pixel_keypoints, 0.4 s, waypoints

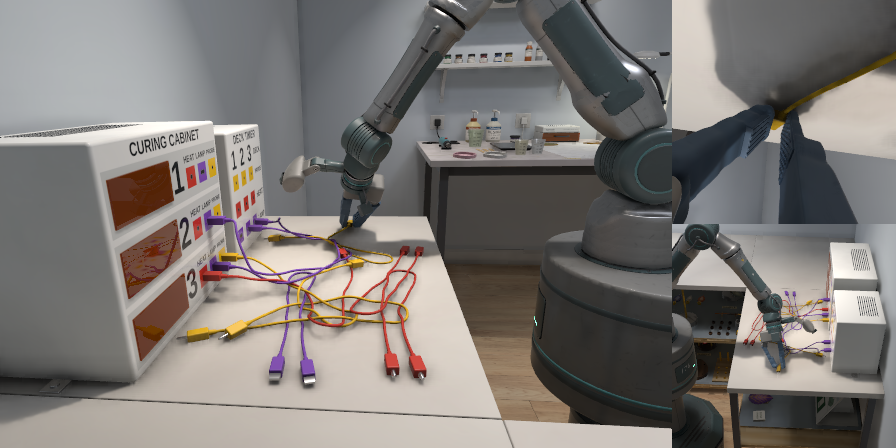R 26 -8 1011, -13 60 79, -99 -12 -7, 13. Base. Camera 314, -3 -95 -30

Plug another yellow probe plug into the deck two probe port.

R518444501515496500506494501 B500500500
